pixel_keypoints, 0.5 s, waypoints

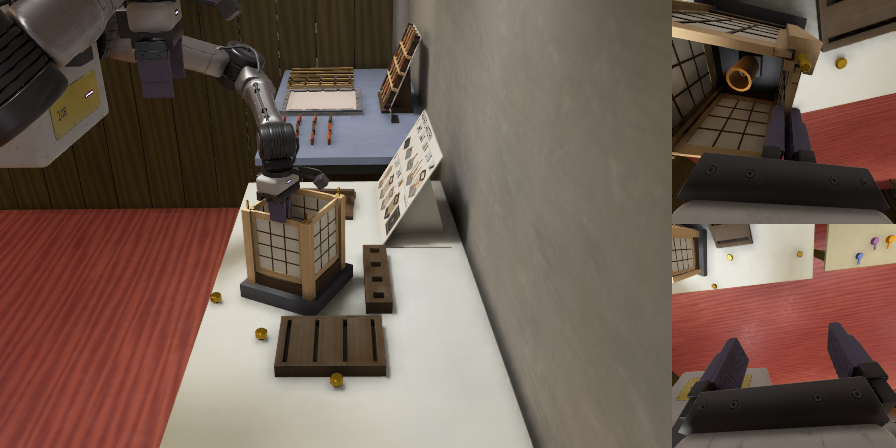R -236 -200 870, 1 89 45, 7 45 -89, 94. L -125 -20 1410, 1 89 46, -47 41 -78, 5. Base. Camera 854, -2 -89 -45

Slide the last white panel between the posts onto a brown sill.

R316147500 L439409501436492492449478508 B500500500
